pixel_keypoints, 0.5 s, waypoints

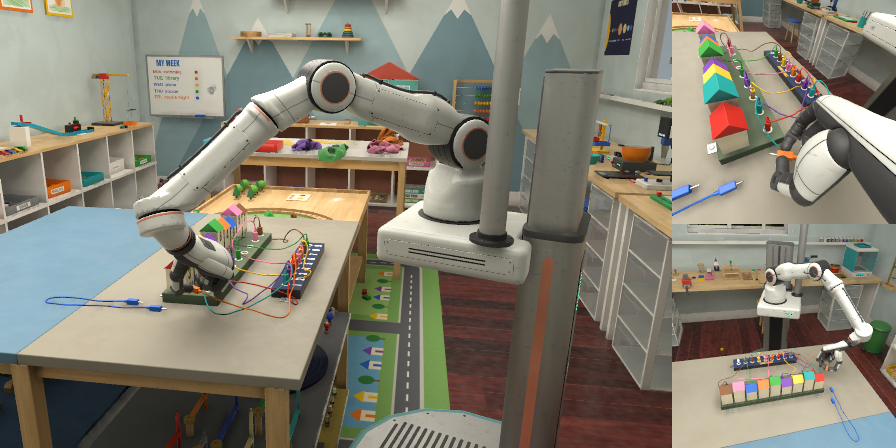R -325 158 1312, -32 78 54, 78 -10 62, 1, tips 25 49 154, 26 79 156, 9 64 89, -15 61 79, -31 59 72. Base. Camera 1338, 2 -96 -28

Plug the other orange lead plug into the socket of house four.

R372444497352517470358519464t501509496i502491496m500500500r500500500l501500500 B500500500
